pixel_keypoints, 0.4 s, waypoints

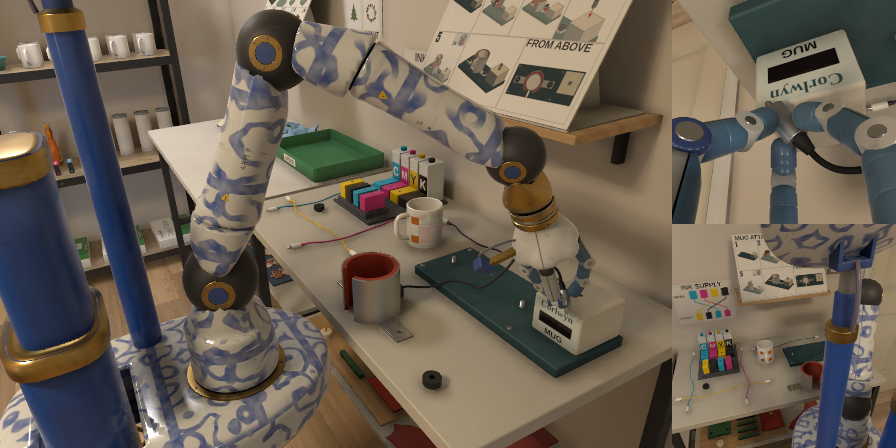R 336 104 756, 45 75 48, 32 -64 70, 14, tips 0 -12 145, 14 7 146, -14 8 146. Base. Camera 561, -6 -90 -43

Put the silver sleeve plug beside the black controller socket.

R730522483741589530747571506t500500500i487499494m512498495
